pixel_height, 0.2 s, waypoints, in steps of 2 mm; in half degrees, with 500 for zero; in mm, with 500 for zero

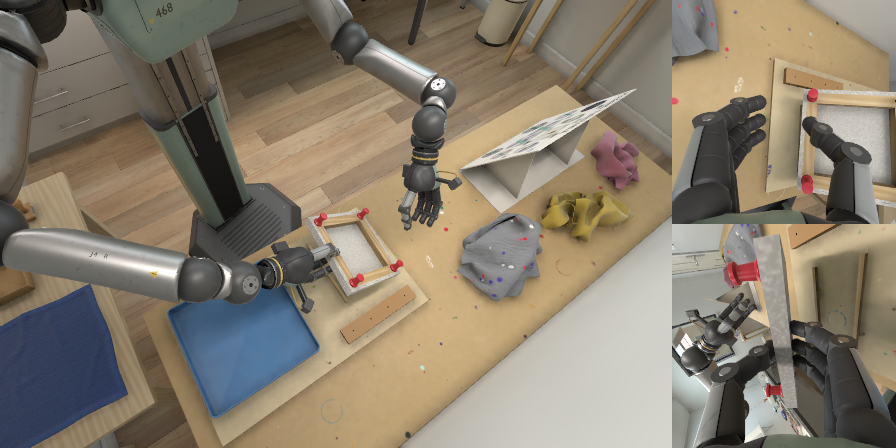R 26 737 293, 70 55 45, -52 83 -20, 12, tips 0 -15 144, 23 14 147, 0 14 147, -23 15 146. L 240 765 404, 0 78 -63, -76 -41 -50, 43, tips 0 31 145, 23 -29 147, 0 -29 147, -23 -29 147. Camera 1751, 5 89 45, 100 -5 0

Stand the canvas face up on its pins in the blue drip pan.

R325256514521511506488t500529483i500481492m500482493r500483493 L437218501502496486500t500500500i500500500m500500500r500500500
